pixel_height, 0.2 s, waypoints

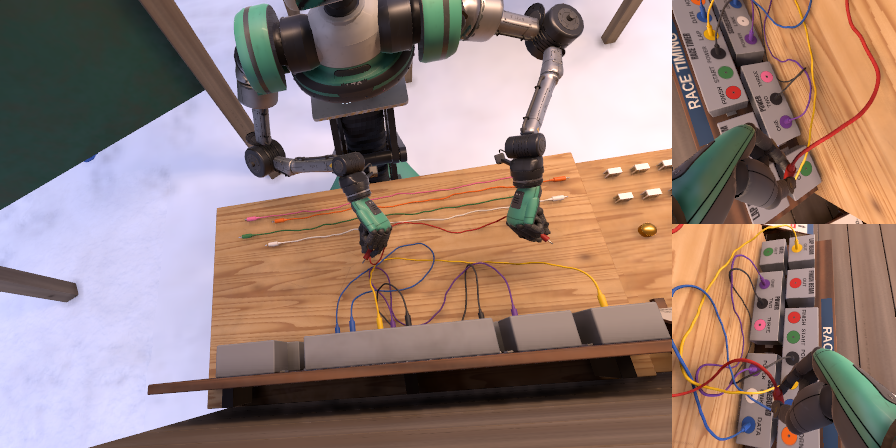R -70 850 251, -32 67 -67, 83 -14 -53, 2, tips 15 35 124, 16 58 125, 7 45 63, -10 43 56, -22 41 51. L 339 869 276, 66 57 -49, 70 -23 67, 1, tips 14 -35 124, 17 -58 125, 7 -45 63, -10 -43 56, -22 -42 51. Base. Camera 1021, -17 92 36, 98 18 0

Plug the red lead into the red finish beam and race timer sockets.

R390251171498480495498t501514495i502485494m500500500r500500500l500500500 L532239158504517498499t502484494i502515494m500500501r500500500l500500500 B500500500
